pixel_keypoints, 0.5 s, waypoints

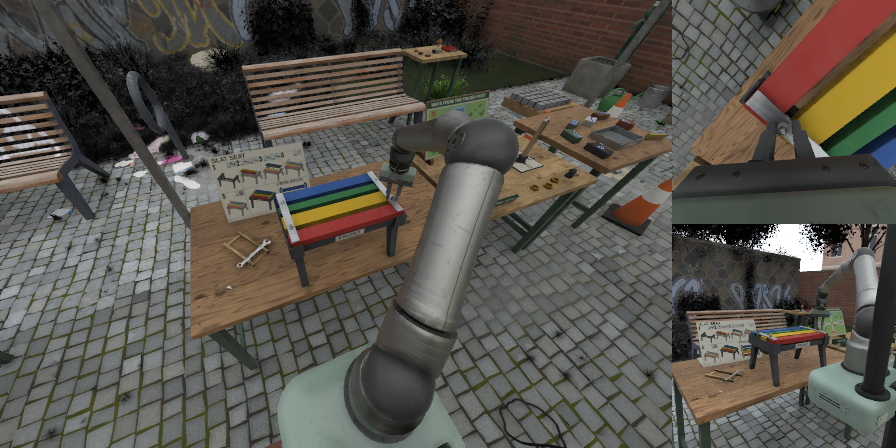R 205 -100 880, 0 67 74, -95 -24 22, 21. Camera 862, 0 -67 -75

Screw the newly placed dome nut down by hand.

R561416500558458503553457497
